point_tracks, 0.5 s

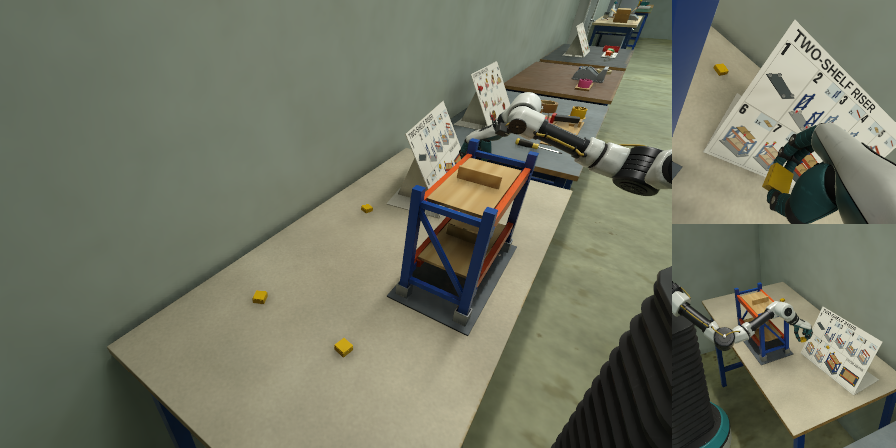R 435 -189 1190, 5 79 61, -76 -37 54, 23, tips 16 28 124, 24 66 125, 7 66 125, -10 43 56, -22 42 51. Base. Camera 679, 0 -83 -56
0: (479.4, 127.3, 1.117)
1: (479.1, 165.2, 1.179)
2: (466.0, 161.3, 1.202)
3: (0.016, 0.028, 0.124)
4: (0.024, 0.066, 0.125)
5: (0.007, 0.066, 0.125)
6: (-0.010, 0.043, 0.056)
7: (-0.022, 0.042, 0.051)
base: (0.000, 0.000, 0.000)

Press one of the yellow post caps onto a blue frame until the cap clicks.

0: (486.8, 91.1, 0.988)
1: (481.7, 132.9, 1.065)
2: (472.1, 129.9, 1.079)
3: (0.017, 0.053, 0.115)
4: (0.022, 0.054, 0.121)
5: (0.006, 0.053, 0.120)
6: (-0.011, 0.043, 0.055)
